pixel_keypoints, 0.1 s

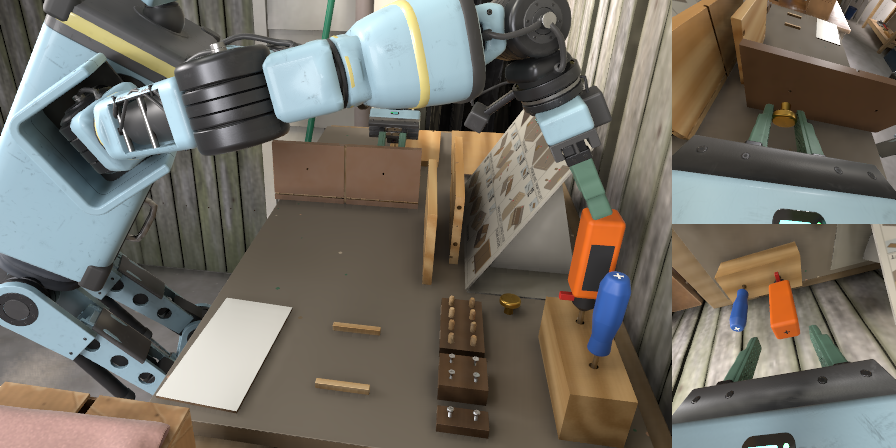R 294 -36 657, 48 82 32, 18 -45 88, 68. L 116 -145 1231, -16 83 -53, -98 -9 16, 30. Base. Camera 551, 0 -89 -46

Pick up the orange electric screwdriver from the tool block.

R716314499 L557348492547410490556411493
